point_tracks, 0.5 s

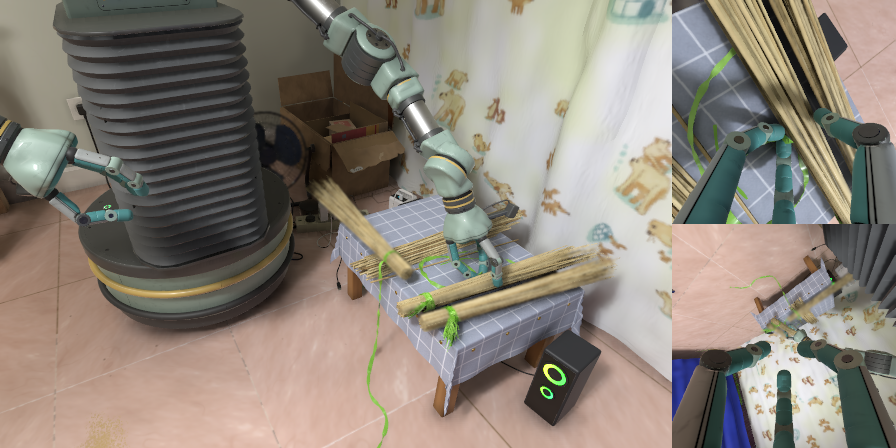R -299 -40 615, 74 39 55, 36 -92 16, 36, tips 0 -26 147, 22 13 147, -22 13 147. L 299 102 871, 35 90 27, 35 14 -93, 27, tips 0 47 148, 7 -4 145, -8 -5 147. Camera 834, -2 -83 -56
0: (37.4, 156.6, 0.550)
1: (121.6, 213.2, 0.611)
2: (138.4, 178.5, 0.620)
3: (0.000, -0.026, 0.147)
4: (0.022, 0.013, 0.147)
5: (-0.022, 0.013, 0.147)
10: (464.0, 220.4, 0.838)
11: (487.4, 275.5, 0.849)
12: (472.3, 269.8, 0.892)
13: (0.000, 0.047, 0.148)
14: (0.007, -0.004, 0.145)
15: (-0.008, -0.005, 0.147)

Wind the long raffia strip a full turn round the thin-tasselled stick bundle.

0: (37.5, 156.8, 0.550)
1: (121.6, 213.4, 0.611)
2: (138.6, 178.4, 0.620)
4: (0.023, 0.013, 0.147)
5: (-0.023, 0.013, 0.147)
10: (463.4, 220.5, 0.840)
11: (483.7, 274.4, 0.859)
12: (474.1, 270.7, 0.887)
13: (0.000, 0.006, 0.134)
14: (-0.005, 0.012, 0.135)
15: (0.006, 0.007, 0.135)
